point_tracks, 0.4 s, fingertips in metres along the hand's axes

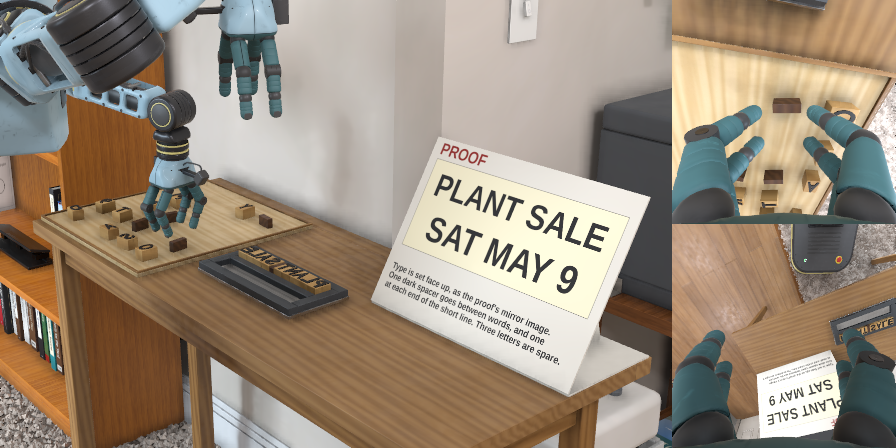R -112 -165 1362, 0 94 34, -30 -32 90, 112, tips 19 -66 131, 19 66 131, -19 66 131, -19 -66 131. L -305 -2 1992, -4 92 38, -67 26 -69, 43, tips 19 30 131, 19 -29 131, -19 -29 131, -19 29 131. Base. Camera 736, 0 -94 -34
0: (245.6, 1.5, 1.321)
1: (260.4, 107.0, 1.303)
2: (237.3, 84.9, 1.421)
3 thumb: (0.019, -0.066, 0.131)
4 index: (0.019, 0.066, 0.131)
5 middle: (-0.019, 0.066, 0.131)
6 ring: (-0.019, -0.066, 0.131)
10: (172.1, 162.0, 1.946)
11: (160.4, 226.4, 1.970)
12: (186.4, 217.8, 2.014)
13 thumb: (0.019, 0.030, 0.131)
14 index: (0.019, -0.029, 0.131)
15 middle: (-0.019, -0.029, 0.131)
16 ring: (-0.019, 0.029, 0.131)
base: (0.000, 0.000, 0.000)

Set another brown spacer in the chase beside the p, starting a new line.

0: (246.2, 1.8, 1.321)
1: (261.0, 107.3, 1.303)
2: (237.8, 85.2, 1.421)
10: (168.2, 163.1, 1.950)
11: (156.1, 227.2, 1.975)
12: (181.7, 218.7, 2.019)
16 ring: (-0.019, 0.030, 0.131)
